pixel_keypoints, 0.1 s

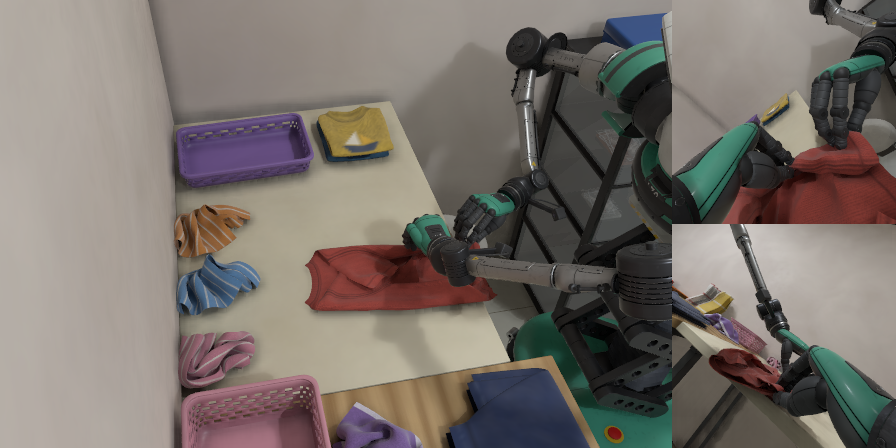R 282 40 1378, -61 79 6, -46 -30 -83, 1, tips 15 37 125, 20 53 126, 4 52 126, -13 47 122, -28 49 109. L 191 44 1363, -10 37 92, 20 92 -34, 0, tips 14 -39 126, 24 -50 126, 4 -50 126, -12 -47 122, -28 -49 109. Base. Camera 1772, 0 -72 -69

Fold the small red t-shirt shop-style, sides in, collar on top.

R666460500632528498629526502t502522491i500488495m501493496r500500500l500500500 L604504496591539497589526497t503477491i496513495m501505497r500500500l500500500 B500500500
